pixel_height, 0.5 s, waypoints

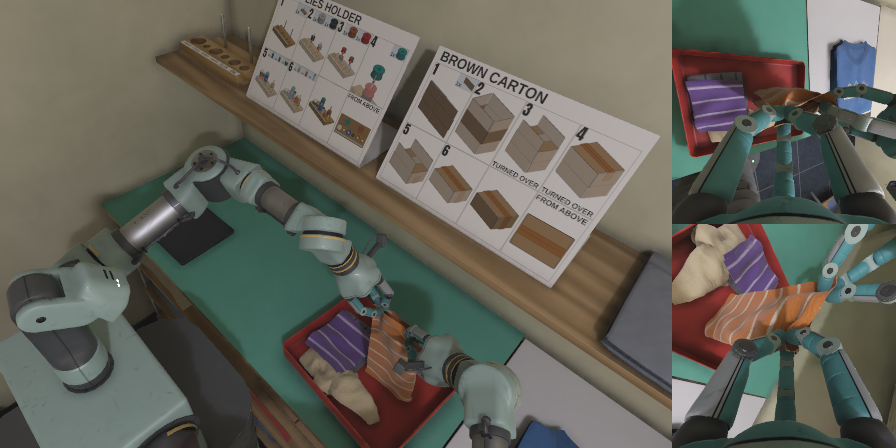R 204 786 444, -30 65 70, 46 -54 70, 1, tips 0 -5 148, 7 5 146, -7 9 148. L 141 761 513, 55 84 -4, 81 -54 -24, 0, tips 0 6 148, 5 -3 148, -9 -5 149. Base. Camera 1043, 4 71 70, 100 -6 0

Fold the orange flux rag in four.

R410335290500500500538t500530479i468481472m533476469 L376299314500500500544t500470479i466520468m538522466 B500500500
